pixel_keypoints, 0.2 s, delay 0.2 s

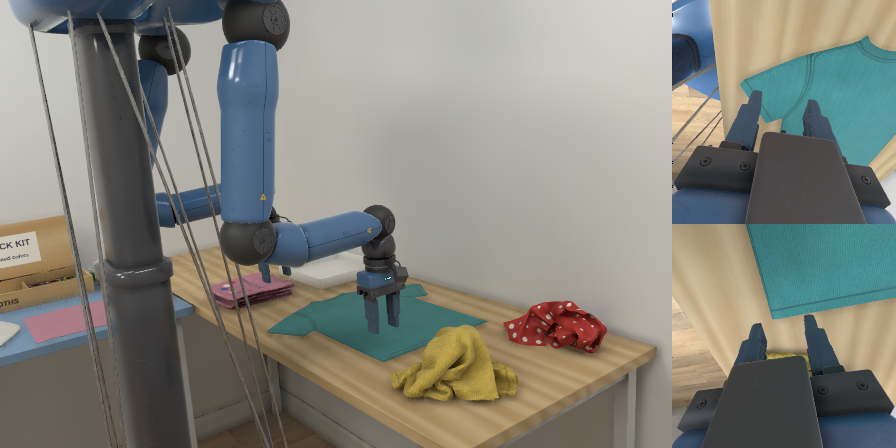R 103 215 1343, 7 98 21, 81 -18 55, 45. L -151 128 1590, 16 95 26, 81 -28 52, 49. Base. Camera 1368, -7 -98 -20

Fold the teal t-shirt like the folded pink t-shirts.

R545587506537672507559660505 L436544490452607486432617487 B500500500
